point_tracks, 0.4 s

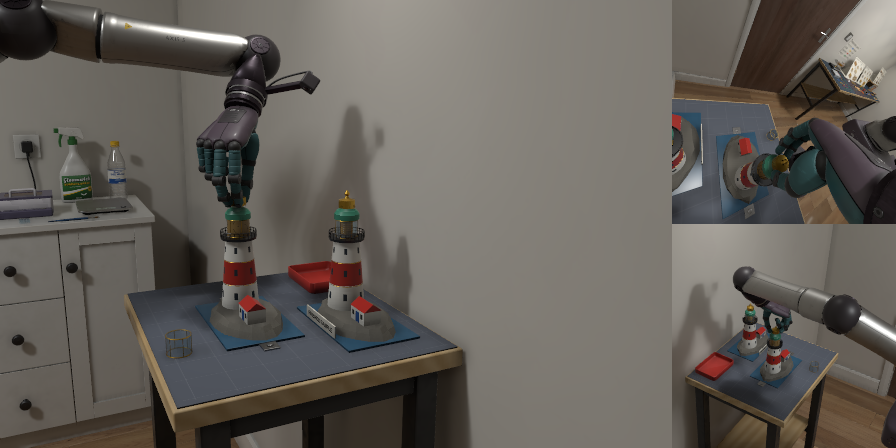R -148 -42 902, -1 98 21, -29 20 -94, 22, tips 15 26 124, 24 64 125, 6 64 126, -10 40 66, -21 39 59. Base. Camera 346, 1 -98 -22
0: (234.8, 114.6, 0.876)
1: (243.3, 192.8, 0.922)
2: (230.9, 197.2, 0.882)
3: (0.015, 0.026, 0.124)
4: (0.024, 0.064, 0.125)
5: (0.006, 0.064, 0.126)
6: (-0.010, 0.040, 0.066)
7: (-0.021, 0.039, 0.059)
base: (0.000, 0.000, 0.000)

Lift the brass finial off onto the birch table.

0: (234.8, 114.7, 0.877)
1: (239.9, 193.8, 0.914)
2: (233.5, 196.3, 0.891)
3: (0.015, 0.035, 0.123)
4: (0.023, 0.063, 0.125)
5: (0.006, 0.060, 0.123)
6: (-0.010, 0.040, 0.062)
7: (-0.020, 0.039, 0.056)
